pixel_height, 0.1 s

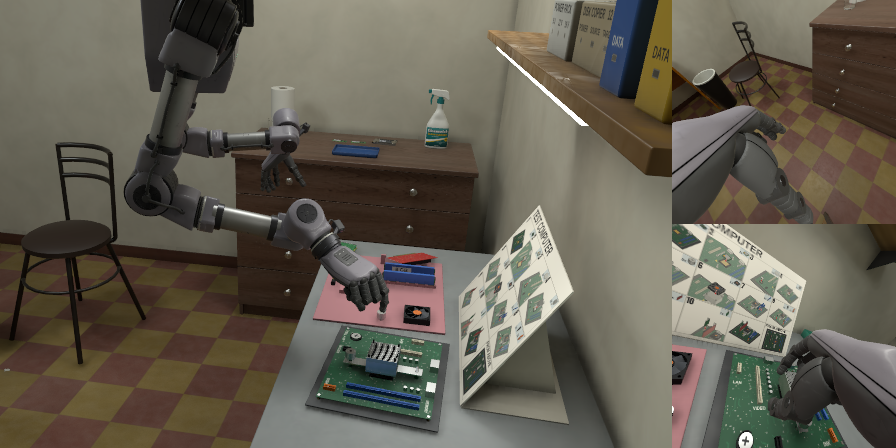R 96 605 1045, 30 95 -7, 72 -27 -64, 20, tips 15 22 124, 23 71 126, 5 44 74, -11 40 66, -27 38 60. L -121 574 1712, 38 92 7, 76 -27 -59, 96, tips 15 12 123, 26 -105 124, 5 -106 125, -16 -106 122, -40 -102 103. Base. Camera 713, 2 38 93, 100 -4 0

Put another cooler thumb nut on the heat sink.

R374300107492461501496t500504500i500494499m500500500r500500500l500500500 L288183139 B500500500
